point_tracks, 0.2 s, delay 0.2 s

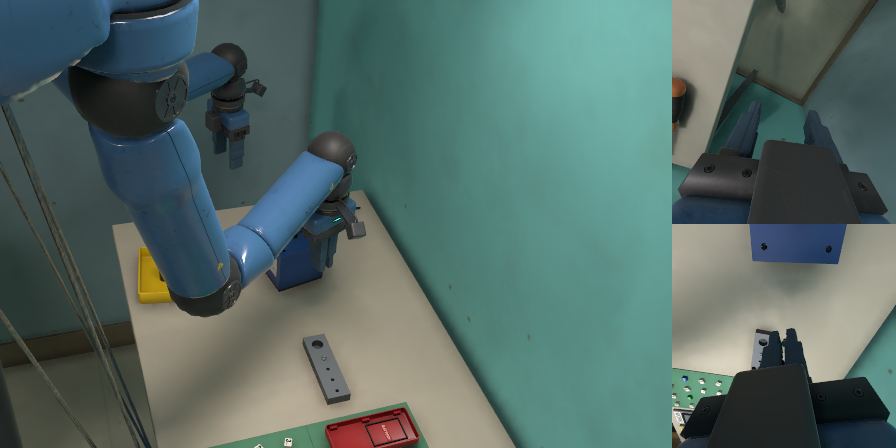R -25 64 1416, -8 78 62, 73 -37 57, 8. L -233 -149 1741, -9 77 63, -60 -54 59, 55. Base. Camera 1076, 9 -77 -63
0: (326.2, 205.2, 1.342)
1: (314.9, 262.6, 1.408)
2: (326.8, 256.2, 1.424)
10: (227.0, 106.0, 1.666)
11: (217.9, 145.6, 1.763)
12: (236.1, 162.8, 1.719)
base: (0.000, 0.000, 0.000)

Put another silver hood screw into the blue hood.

0: (319.4, 165.5, 1.406)
1: (311.7, 221.8, 1.475)
2: (317.3, 216.2, 1.489)
10: (226.8, 105.9, 1.666)
11: (217.7, 145.6, 1.763)
12: (235.9, 162.7, 1.719)
